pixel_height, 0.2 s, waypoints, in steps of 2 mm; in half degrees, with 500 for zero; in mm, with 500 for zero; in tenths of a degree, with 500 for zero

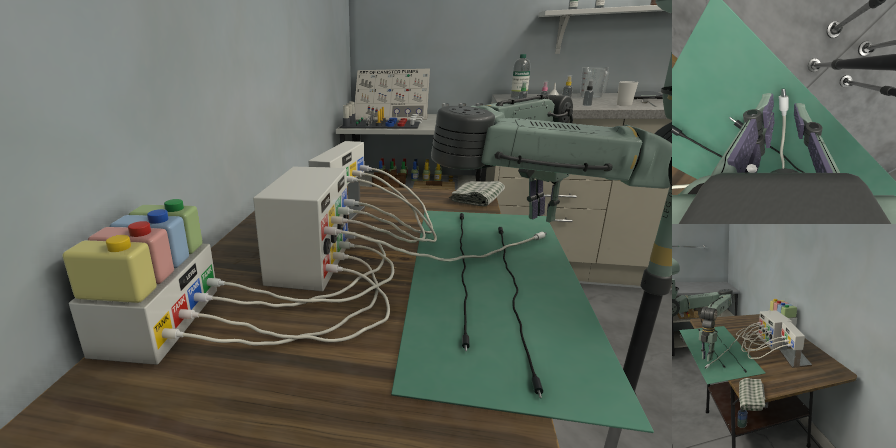R 491 404 1034, 9 99 5, 50 0 -87, 26. Base. Camera 1229, -1 37 93, 100 4 0

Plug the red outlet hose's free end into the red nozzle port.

R537224398500501500500 B500500500
